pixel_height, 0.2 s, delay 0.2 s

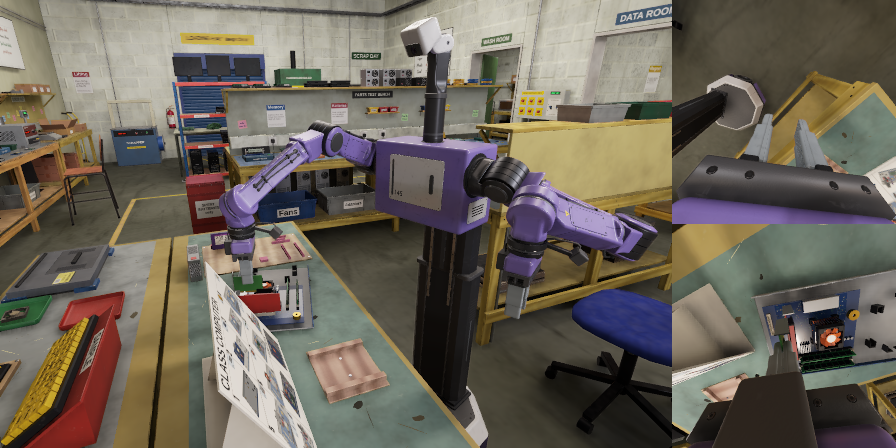R -242 464 874, 1 100 1, -12 -1 99, 1. L 363 424 659, 0 100 0, -63 0 -78, 33. Base. Camera 599, -1 34 94, 100 2 0

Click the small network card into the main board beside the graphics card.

R247302076499501500499 L514305175 B500500500
